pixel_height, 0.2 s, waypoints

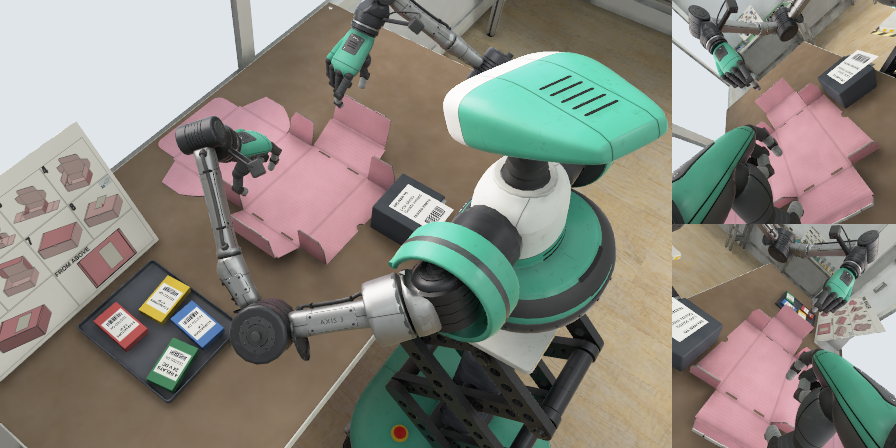R 59 971 1060, 0 100 -1, -60 -1 -80, 42, tips 14 8 118, 15 86 118, 7 44 74, -9 40 66, -21 39 60. L -123 971 820, -1 100 0, -60 0 -80, 42, tips 15 -8 118, 15 -85 118, 7 -44 74, -10 -40 66, -22 -39 60. Base. Camera 1164, 2 80 59, 100 -3 0

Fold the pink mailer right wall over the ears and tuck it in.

R350094193t500499501m500500500r500500500l499500499 L257178194500500500514t503510505i503489506m498492527r499501519l501503508 B500500500
